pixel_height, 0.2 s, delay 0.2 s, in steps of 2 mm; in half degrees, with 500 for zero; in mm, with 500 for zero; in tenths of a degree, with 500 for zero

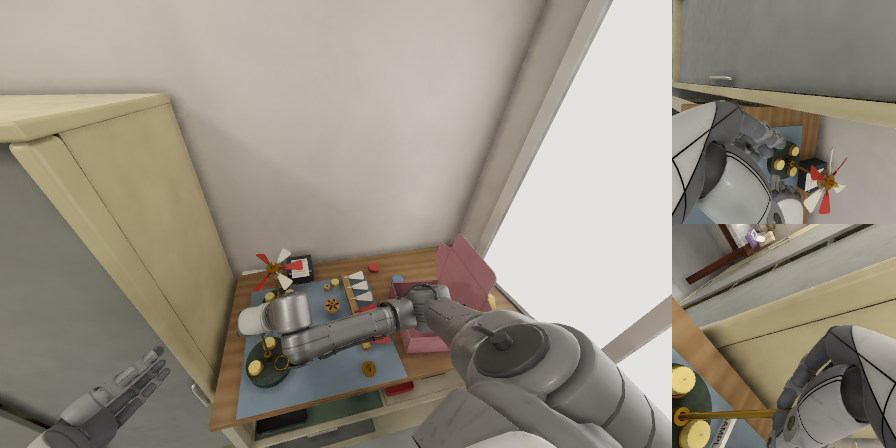R -220 612 371, -10 86 49, -99 -3 -14, 0, tips 18 42 122, 19 59 123, 7 48 67, -12 47 60. L -320 414 193, 41 1 91, 50 -84 -22, 104, tips 9 10 133, 25 -112 135, 6 -113 135, -11 -113 131. Base. Camera 1626, 0 56 83, 100 0 0

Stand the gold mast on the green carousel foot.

R260331495501500499501t501511496i502489495m500500500r500499500 L151358606500500500500 B500500500
